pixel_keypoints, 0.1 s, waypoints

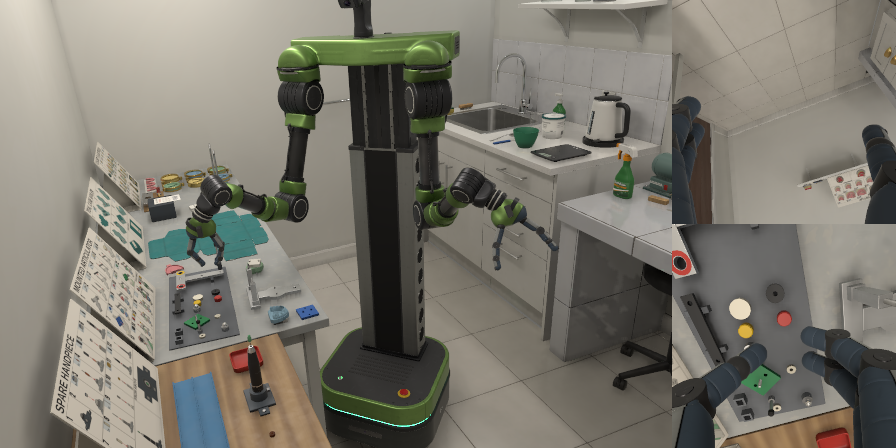R -399 115 1718, 13 90 41, 98 -17 8, 28, tips 0 -23 145, 12 22 147, -12 22 147. L 487 81 1411, 30 93 -21, 93 -34 -17, 126, tips 0 75 145, 12 -74 147, -12 -74 147. Base. Camera 1705, -8 -91 -40

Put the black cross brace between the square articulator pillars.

R338525495340578494352574496t500500500i500500500m500500500 L669481500i500500500m500500500 B501500500
